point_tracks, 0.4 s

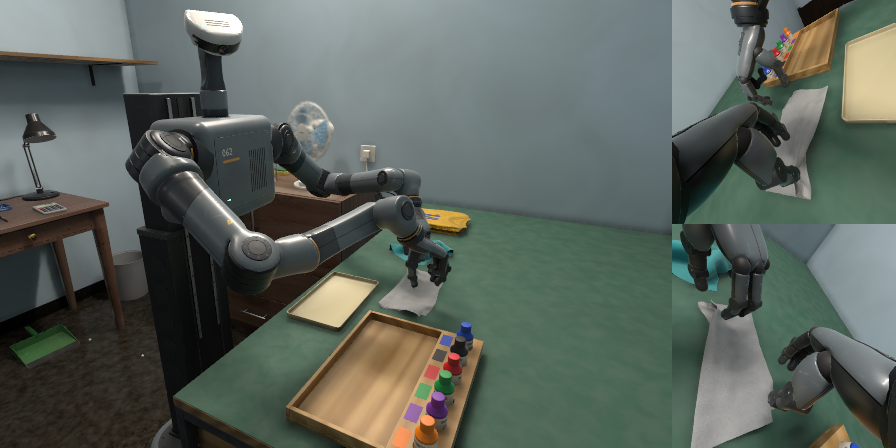R 226 142 992, 0 95 31, 94 -10 32, 42, tips 17 17 124, 26 76 124, 6 76 124, -13 40 66. L 220 90 1144, 0 95 32, -23 -32 92, 42, tips 17 -17 124, 26 -76 125, 6 -76 124, -13 -41 67. Base. Camera 536, 0 -95 -33
0: (427.9, 234.6, 0.954)
1: (413.5, 281.0, 0.982)
2: (434.8, 277.3, 1.002)
3: (0.017, 0.017, 0.124)
4: (0.026, 0.076, 0.124)
5: (0.006, 0.076, 0.124)
6: (-0.013, 0.040, 0.066)
10: (412.7, 214.6, 1.105)
11: (405.8, 249.6, 1.173)
12: (414.5, 257.9, 1.116)
13: (0.017, -0.017, 0.124)
14: (0.026, -0.076, 0.125)
15: (0.006, -0.076, 0.124)
16: (-0.013, -0.041, 0.067)
base: (0.000, 0.000, 0.000)

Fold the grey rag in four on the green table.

0: (443.7, 233.5, 0.973)
1: (433.0, 280.9, 0.991)
2: (445.9, 273.3, 1.033)
3: (0.017, 0.016, 0.123)
4: (0.026, 0.075, 0.125)
10: (408.8, 220.3, 1.074)
11: (406.8, 255.8, 1.142)
12: (405.8, 264.9, 1.084)
14: (0.026, -0.077, 0.124)
15: (0.006, -0.077, 0.124)
